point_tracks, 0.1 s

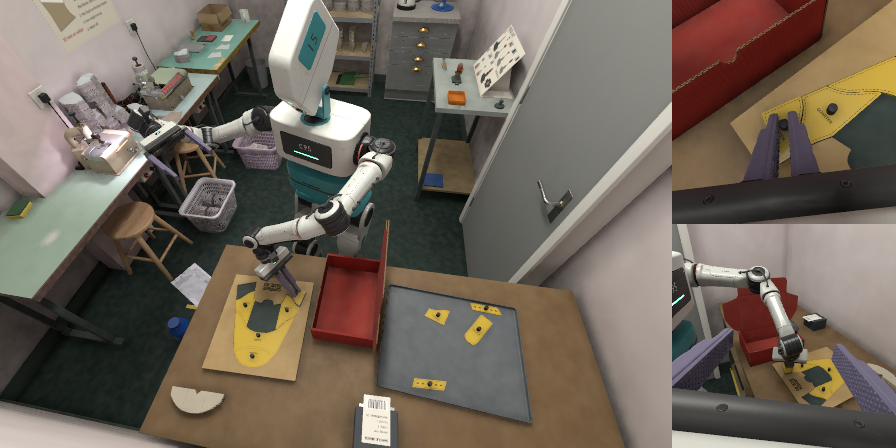R -466 -199 993, 79 59 -19, -61 69 -40, 128. L -150 248 1124, 47 78 40, -62 62 -47, 12. Base. Camera 1078, -2 -62 -79
0: (166.3, 142.1, 1.015)
1: (209.1, 148.5, 1.023)
2: (172.9, 176.1, 0.963)
10: (276.3, 266.8, 1.076)
11: (291.4, 293.6, 1.117)
12: (297.3, 287.4, 1.132)
base: (0.000, 0.000, 0.000)

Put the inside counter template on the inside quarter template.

0: (166.3, 142.1, 1.016)
1: (209.2, 148.6, 1.023)
2: (172.9, 176.2, 0.963)
10: (276.5, 267.2, 1.078)
11: (292.6, 292.9, 1.120)
12: (296.4, 288.9, 1.130)
